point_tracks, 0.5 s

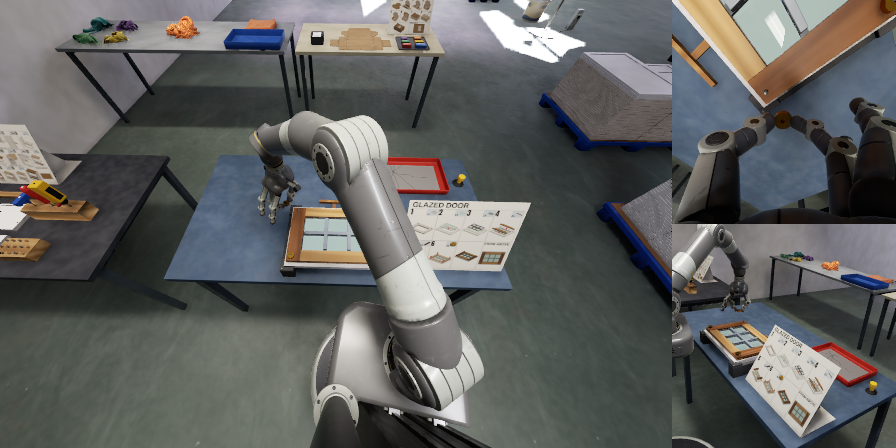R -203 -91 897, 0 54 84, -64 64 -42, 19, tips 0 -24 176, 30 94 176, 0 18 178, -30 94 176. Base. Head 11 57. Camera 1681, 0 -54 -84
0: (278.0, 179.1, 0.796)
1: (287.8, 197.4, 0.905)
2: (280.7, 203.2, 0.889)
3: (0.000, -0.024, 0.176)
4: (0.030, 0.094, 0.176)
5: (0.000, 0.018, 0.178)
6: (-0.030, 0.094, 0.176)
base: (0.000, 0.000, 0.000)
head: (0.195, 0.996)

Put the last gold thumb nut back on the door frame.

0: (291.1, 183.0, 0.833)
1: (297.3, 200.9, 0.939)
2: (294.4, 205.0, 0.927)
3: (0.000, -0.015, 0.172)
5: (0.000, 0.005, 0.173)
head: (0.193, 0.996)
